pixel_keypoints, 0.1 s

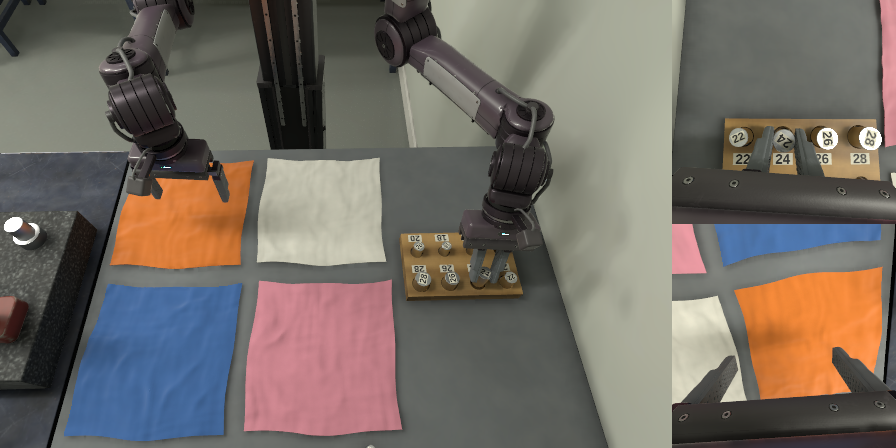R -257 -55 721, -1 49 87, -100 -5 2, 110. L 259 88 715, -3 81 58, -100 -5 2, 23. Base. Camera 1626, 1 -49 -87

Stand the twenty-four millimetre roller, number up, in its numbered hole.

R331386500 L663492506637573505653575505 B500500500
